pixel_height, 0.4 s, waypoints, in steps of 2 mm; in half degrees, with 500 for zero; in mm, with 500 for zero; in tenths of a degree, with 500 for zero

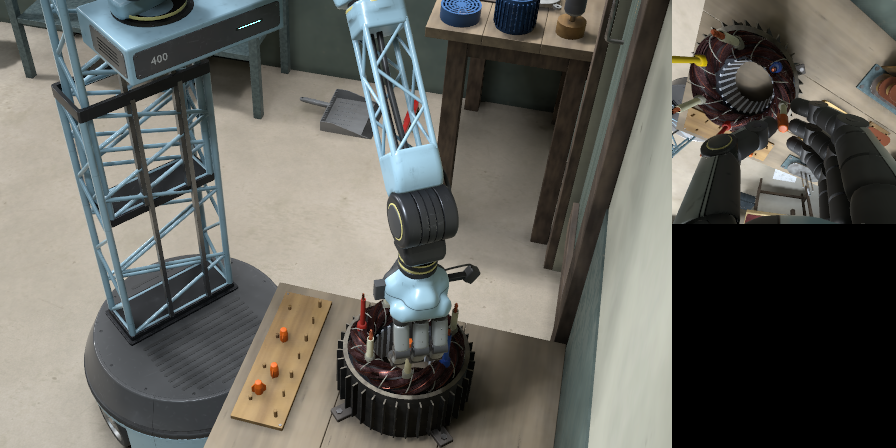R 127 1107 911, 0 100 -1, 19 -1 -98, 13, tips 0 -21 176, 30 17 178, 0 16 178, -30 15 178. Base. Camera 2140, 0 68 73, 100 -1 0

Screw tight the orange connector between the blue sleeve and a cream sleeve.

R409341516500512499487t500508497i500496499m500497499r500497499 B500500500
